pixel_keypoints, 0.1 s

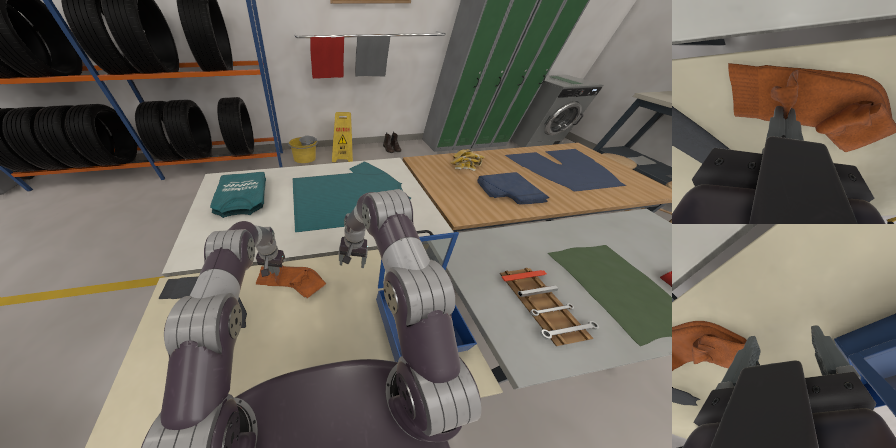R 64 152 890, 0 71 71, 99 10 -10, 75. L -251 196 931, -1 69 72, 99 9 -8, 4. Base. Camera 1655, 0 -70 -71

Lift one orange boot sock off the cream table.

R517527499 L440538466447566468444565468 B500500500
